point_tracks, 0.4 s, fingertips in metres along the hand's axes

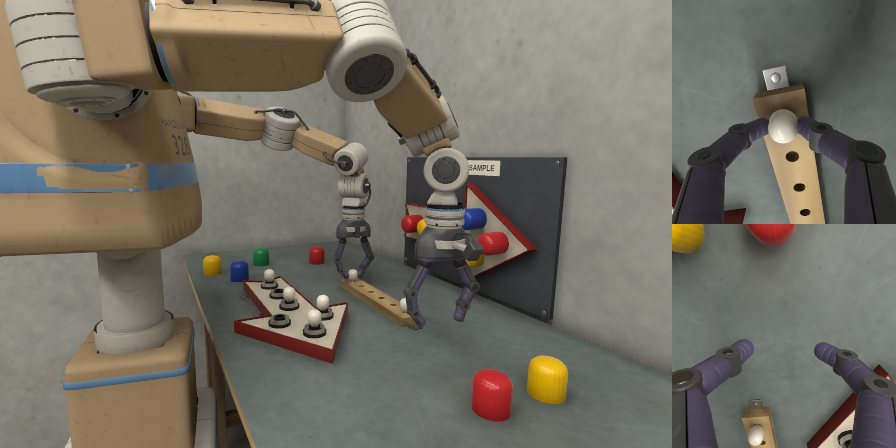R 169 149 667, 0 99 16, -96 4 -28, 53, tips 0 -35 146, 0 35 147. L 47 131 1107, 0 99 16, 96 -4 26, 21, tips 0 18 146, 0 -19 146. Base. Camera 351, 0 -99 -16
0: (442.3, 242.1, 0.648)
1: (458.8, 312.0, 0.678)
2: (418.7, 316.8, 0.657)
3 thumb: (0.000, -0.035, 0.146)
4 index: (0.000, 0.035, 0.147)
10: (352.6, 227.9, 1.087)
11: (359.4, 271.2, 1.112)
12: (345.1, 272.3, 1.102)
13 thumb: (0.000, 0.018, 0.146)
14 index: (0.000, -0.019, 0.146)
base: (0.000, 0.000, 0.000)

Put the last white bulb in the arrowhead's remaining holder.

0: (442.4, 242.1, 0.648)
1: (459.0, 311.9, 0.678)
2: (418.5, 316.8, 0.657)
3 thumb: (0.000, -0.036, 0.146)
10: (352.8, 219.4, 1.083)
11: (356.9, 263.2, 1.106)
12: (347.9, 264.0, 1.099)
13 thumb: (0.000, 0.007, 0.142)
14 index: (0.000, -0.003, 0.140)
